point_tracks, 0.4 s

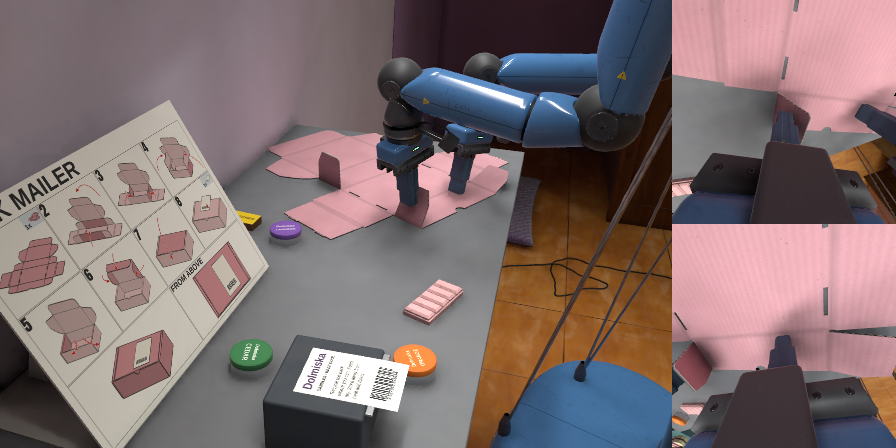R 240 -74 1319, -16 92 35, 73 -13 67, 0. L 131 -48 1203, 12 82 56, 74 -45 50, 0. Base. Camera 575, 1 -88 -47
0: (470.1, 126.5, 1.277)
1: (453.1, 185.9, 1.312)
2: (459.2, 185.0, 1.325)
10: (403.5, 137.1, 1.136)
11: (411.2, 193.8, 1.208)
12: (403.7, 198.6, 1.198)
base: (0.000, 0.000, 0.000)

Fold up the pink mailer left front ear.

0: (469.7, 128.2, 1.279)
1: (452.7, 187.6, 1.314)
2: (458.9, 186.7, 1.327)
10: (415.2, 145.1, 1.166)
11: (422.4, 199.6, 1.240)
12: (415.2, 204.4, 1.230)
